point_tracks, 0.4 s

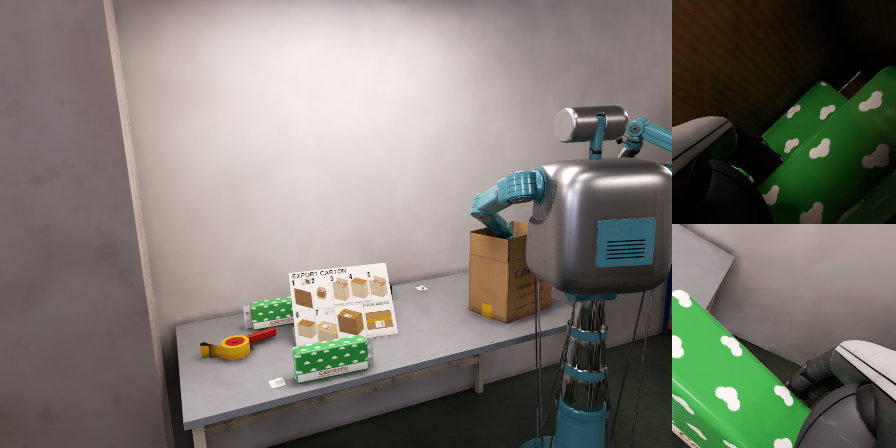R 1216 -184 1905, 5 99 -14, 1 14 99, 54, tips 16 12 124, 21 81 125, 4 82 125. L 781 250 2036, -10 90 42, -53 -41 74, 53, tips 16 -12 124, 21 -80 126, 4 -80 125. Base. Camera 1607, -5 -98 -21
0: (620.1, 151.8, 1.921)
1: (629.6, 177.3, 1.868)
2: (618.7, 181.4, 1.941)
3: (0.016, 0.012, 0.124)
4: (0.021, 0.081, 0.125)
5: (0.004, 0.082, 0.125)
10: (515.8, 255.4, 1.986)
11: (501.9, 274.6, 2.064)
12: (515.2, 282.8, 2.009)
13: (0.016, -0.012, 0.124)
14: (0.021, -0.080, 0.126)
15: (0.004, -0.080, 0.125)
base: (0.000, 0.000, 0.000)

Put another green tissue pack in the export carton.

0: (620.1, 151.6, 1.921)
1: (628.4, 177.5, 1.875)
2: (619.7, 180.8, 1.934)
3: (0.018, 0.040, 0.119)
4: (0.020, 0.062, 0.122)
5: (0.004, 0.071, 0.123)
10: (515.9, 256.5, 1.986)
11: (503.3, 276.4, 2.059)
12: (514.0, 283.0, 2.015)
13: (0.017, -0.040, 0.119)
14: (0.020, -0.061, 0.122)
15: (0.004, -0.071, 0.124)
